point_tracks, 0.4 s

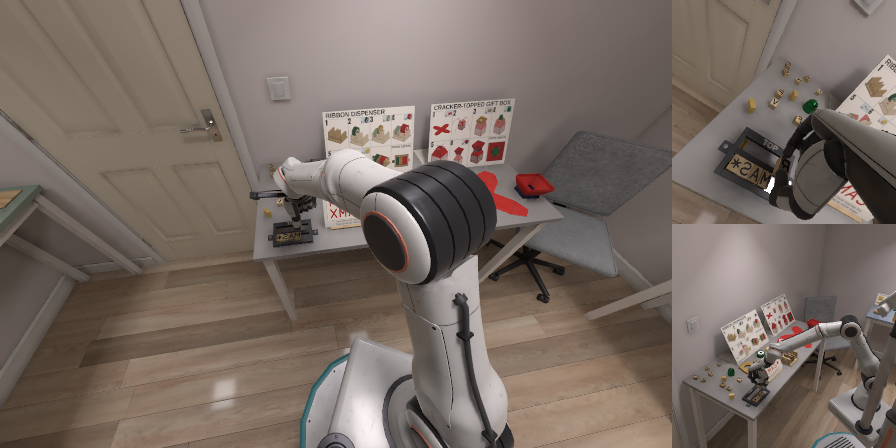R -142 -7 844, 0 75 66, -12 -65 75, 12, tips 24 43 155, 25 88 157, 9 64 89, -14 61 80, -31 59 73. Base. Camera 721, 0 -64 -77
0: (292.5, 193.8, 0.765)
1: (296.5, 223.9, 0.832)
2: (296.6, 218.3, 0.855)
3: (0.024, 0.043, 0.155)
4: (0.025, 0.088, 0.157)
5: (0.009, 0.064, 0.089)
6: (-0.014, 0.061, 0.080)
7: (-0.031, 0.059, 0.073)
base: (0.000, 0.000, 0.000)

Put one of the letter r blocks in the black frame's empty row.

0: (283.5, 196.1, 0.792)
1: (287.8, 223.9, 0.864)
2: (288.0, 220.4, 0.879)
3: (0.025, 0.051, 0.152)
4: (0.026, 0.081, 0.154)
6: (-0.014, 0.061, 0.079)
7: (-0.030, 0.059, 0.073)
